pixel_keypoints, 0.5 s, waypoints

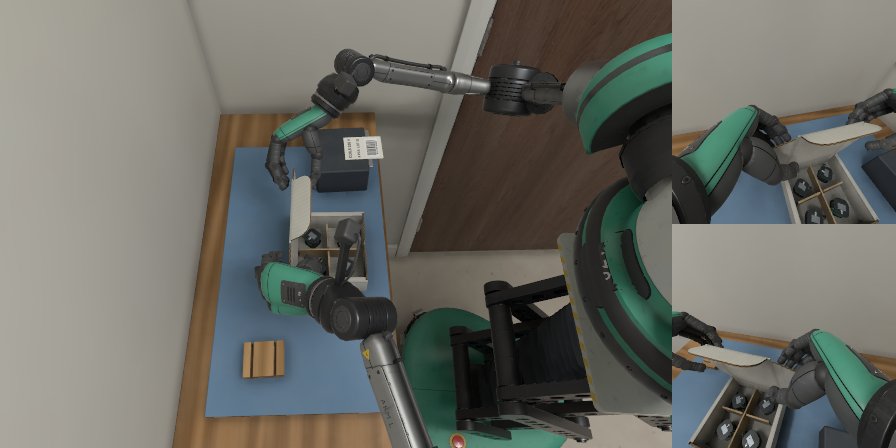R -74 -76 780, 0 95 31, -100 1 -3, 34, tips 15 18 125, 21 68 126, 4 66 126, -12 65 122, -28 67 109. L -74 58 705, -2 -21 98, 100 -1 2, 32, tips 15 -18 125, 21 -65 126, 4 -65 125, -12 -65 122, -28 -67 110. Base. Camera 799, 1 -50 -87

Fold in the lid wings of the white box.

R456334501466436500449436501t501515499i500491499m500495499r500495500l500496500 L446590499465551499442552499t500488500i500505499m500505499r500504500l500505500
